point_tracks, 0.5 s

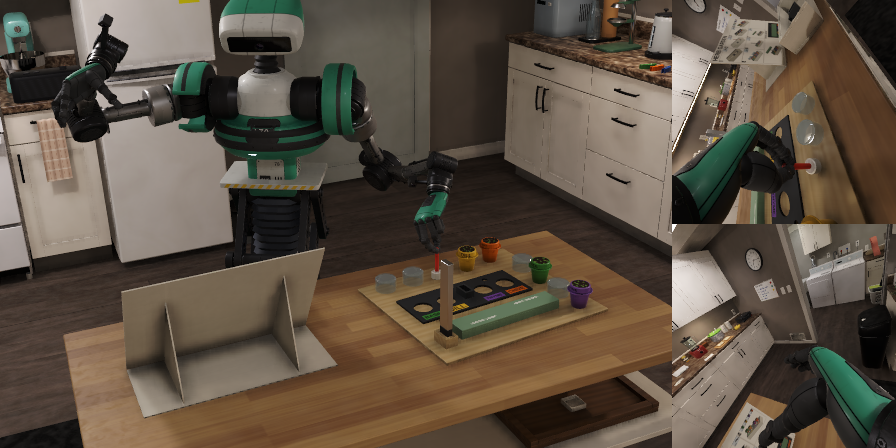R -521 -243 1748, 44 76 -48, -87 24 -42, 96, tips 15 -12 123, 21 106 124, 4 106 125, -13 107 122, -28 104 102. L 255 60 2105, 31 95 10, 69 -30 66, 0, tips 17 -41 124, 23 -51 124, 6 -57 126, -10 -40 62, -21 -39 56. Base. Camera 983, -4 -92 -39
0: (73.2, 70.5, 1.806)
1: (116.5, 103.6, 1.773)
2: (61.8, 113.6, 1.724)
3: (0.015, -0.012, 0.123)
4: (0.021, 0.106, 0.124)
5: (0.004, 0.106, 0.125)
6: (-0.013, 0.107, 0.122)
7: (-0.028, 0.104, 0.102)
10: (420.5, 201.9, 2.093)
11: (437.0, 245.2, 2.111)
12: (432.2, 247.6, 2.098)
13: (0.017, -0.041, 0.124)
14: (0.023, -0.051, 0.124)
15: (0.006, -0.057, 0.126)
16: (-0.010, -0.040, 0.062)
17: (-0.021, -0.039, 0.056)
base: (0.000, 0.000, 0.000)

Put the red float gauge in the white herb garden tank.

0: (73.1, 70.5, 1.806)
1: (116.4, 103.6, 1.773)
2: (61.8, 113.6, 1.724)
10: (420.7, 195.8, 2.086)
11: (437.2, 239.2, 2.105)
12: (432.5, 241.7, 2.092)
13: (0.014, -0.048, 0.121)
14: (0.023, -0.049, 0.123)
15: (0.006, -0.050, 0.123)
16: (-0.010, -0.041, 0.057)
17: (-0.021, -0.040, 0.053)
